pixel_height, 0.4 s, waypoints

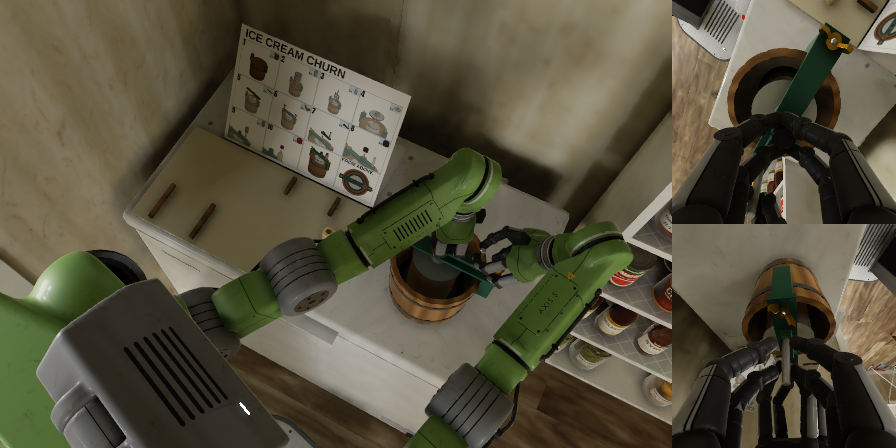R 283 1100 455, -45 84 30, -55 0 -83, 12, tips 18 -14 147, 18 14 147, -18 13 146, -18 -14 147. L 209 1118 493, 0 100 0, 3 0 100, 0, tips 19 4 145, 18 -8 147, -18 -4 145, -18 8 147. Base. Camera 1370, 0 90 43, 100 0 0

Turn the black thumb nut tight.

R487257270500500500499t500500500i500500500m500499499r500499500 L444242252500611500500t500496498i500511495m500506497r500488495 B500500500
